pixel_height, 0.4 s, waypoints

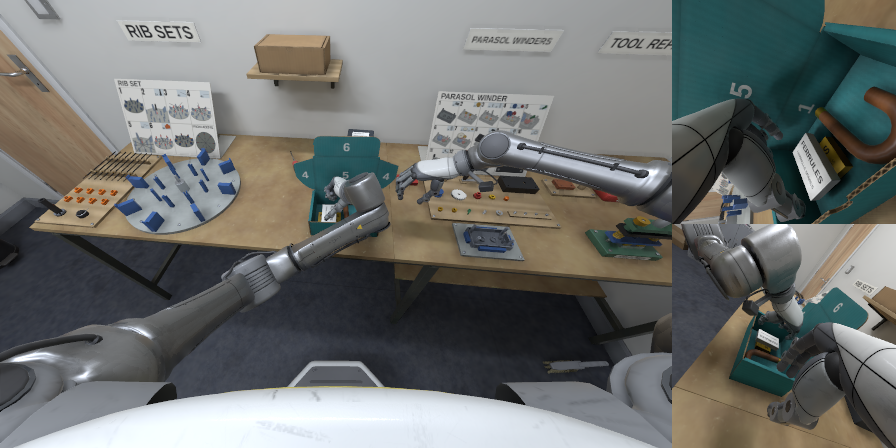R 224 478 476, -20 98 5, -94 -21 27, 43, tips 14 21 134, 25 80 135, 6 81 135, -12 81 131. L -21 551 513, -52 85 6, -4 4 -100, 59, tips 10 0 134, 16 -102 136, 7 -47 80, -11 -43 71. Base. Head 0 52. Camera 621, 0 79 62, 100 0 0

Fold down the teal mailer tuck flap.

R410197144500500500501t499500500i500500500m500500500r500500500 L328196132513519454501t500500500i500500500m500500500r500500500 B500500500
